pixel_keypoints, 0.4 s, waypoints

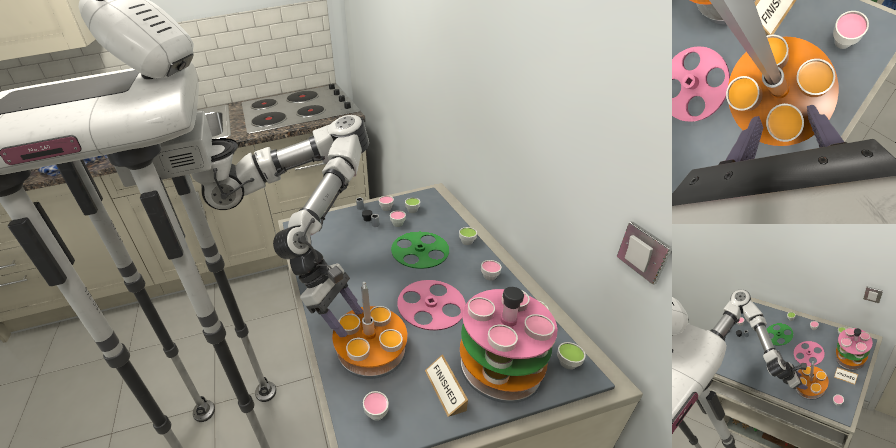R 30 219 942, 56 80 22, -52 54 -66, 63. Base. Camera 808, -11 -81 -58

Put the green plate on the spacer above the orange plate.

R484546486521594481507623493 B500500500
